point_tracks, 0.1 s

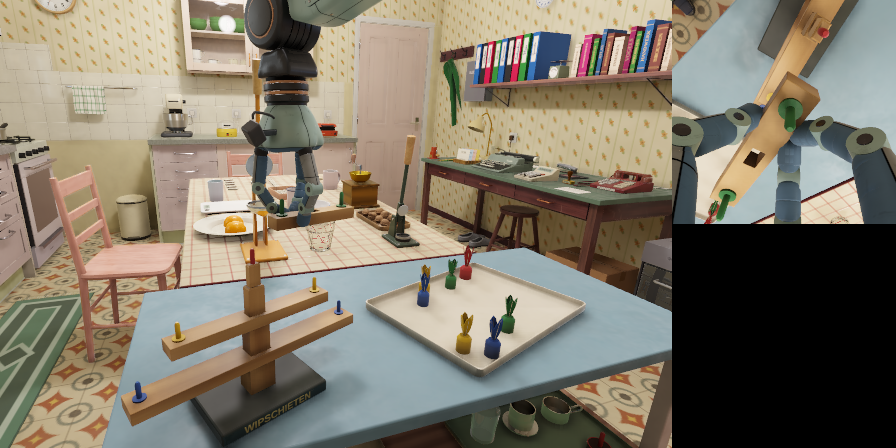R -63 -15 564, 2 97 25, -64 -18 74, 17, tips 0 -25 147, 6 10 142, -8 9 143. Base. Camera 1177, 2 -96 -29
0: (287.1, 126.3, 0.534)
1: (298.5, 214.4, 0.551)
2: (284.2, 210.3, 0.578)
3: (0.000, -0.025, 0.147)
4: (0.006, 0.010, 0.142)
5: (-0.008, 0.009, 0.143)
base: (0.000, 0.000, 0.000)

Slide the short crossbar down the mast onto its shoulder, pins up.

0: (251.0, 125.7, 0.516)
1: (261.4, 215.9, 0.537)
2: (253.5, 213.5, 0.553)
3: (0.000, 0.008, 0.128)
4: (0.005, -0.013, 0.134)
5: (-0.006, -0.012, 0.135)
